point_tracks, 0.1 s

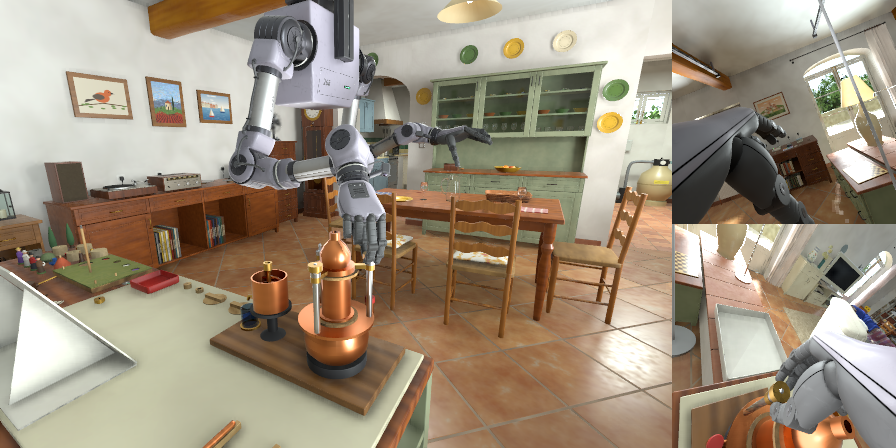R 63 56 620, 1 97 25, 22 24 -95, 24, tips 13 27 124, 22 67 125, 5 65 125, -12 42 56, -28 39 51. L 458 -243 1099, 43 82 -38, -70 57 44, 96, tips 15 12 123, 26 -105 124, 5 -106 125, -16 -106 122, -40 -102 103. Base. Camera 467, -1 -97 -25
0: (369.1, 189.6, 0.590)
1: (364.8, 248.8, 0.641)
2: (372.2, 256.3, 0.599)
3: (0.013, 0.027, 0.124)
4: (0.022, 0.067, 0.125)
5: (0.005, 0.065, 0.125)
6: (-0.012, 0.042, 0.056)
7: (-0.028, 0.039, 0.051)
10: (450.9, 125.7, 1.145)
11: (456.2, 162.1, 1.125)
12: (486.5, 139.1, 1.074)
13: (0.015, 0.012, 0.123)
14: (0.026, -0.105, 0.124)
15: (0.005, -0.106, 0.125)
16: (-0.016, -0.106, 0.122)
17: (-0.040, -0.102, 0.103)
base: (0.000, 0.000, 0.000)

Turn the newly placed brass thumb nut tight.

0: (368.7, 189.1, 0.590)
1: (358.6, 249.0, 0.637)
2: (378.8, 255.0, 0.603)
3: (0.013, 0.025, 0.124)
4: (0.022, 0.070, 0.125)
5: (0.005, 0.068, 0.125)
6: (-0.012, 0.041, 0.056)
10: (451.0, 125.6, 1.144)
11: (456.4, 162.0, 1.124)
12: (486.7, 139.0, 1.074)
base: (0.000, 0.000, -0.001)
